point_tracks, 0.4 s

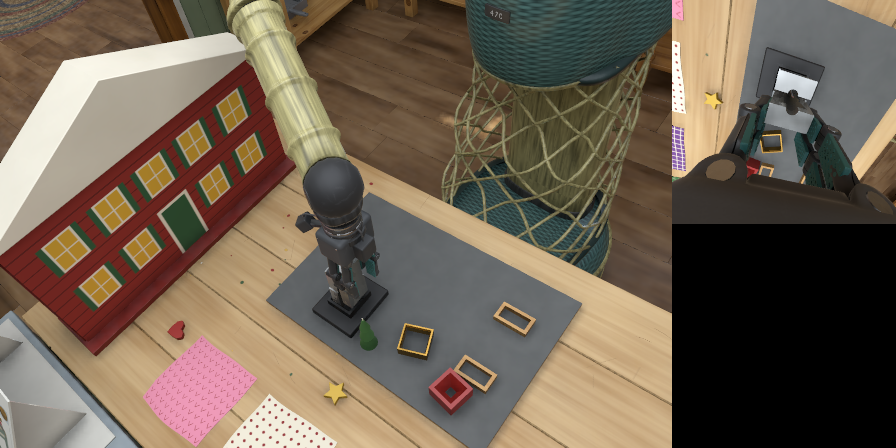R 34 88 1012, 16 61 78, 64 -67 39, 42. Base. Camera 992, -17 -61 -78
0: (344.2, 232.6, 0.919)
1: (343.4, 286.0, 1.000)
2: (365.6, 261.1, 1.024)
base: (0.000, 0.000, 0.000)

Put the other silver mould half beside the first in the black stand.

0: (342.8, 233.5, 0.926)
1: (343.0, 284.4, 1.009)
2: (361.7, 263.6, 1.030)
